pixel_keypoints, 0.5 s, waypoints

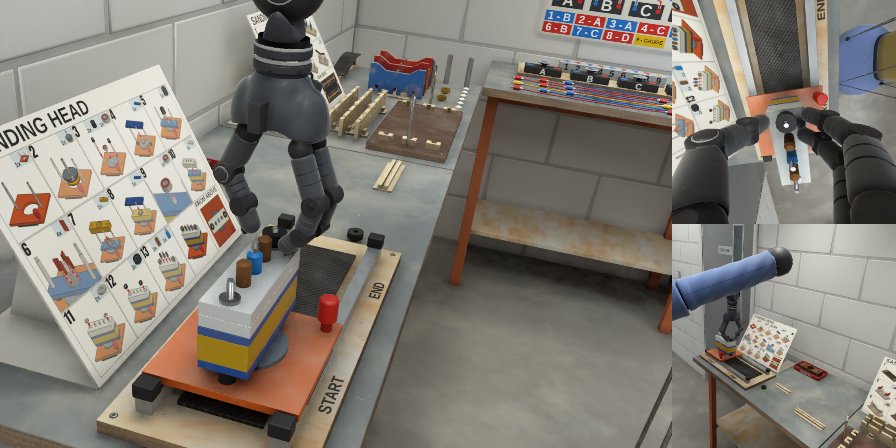R -72 1 746, -10 89 44, 88 28 -38, 39, tips 0 -31 176, 15 32 178, -15 29 178. Base. Camera 521, 10 -89 -44

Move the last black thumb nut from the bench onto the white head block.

R450278483423427483464445485t500500501i500498500m500501500 B501500500
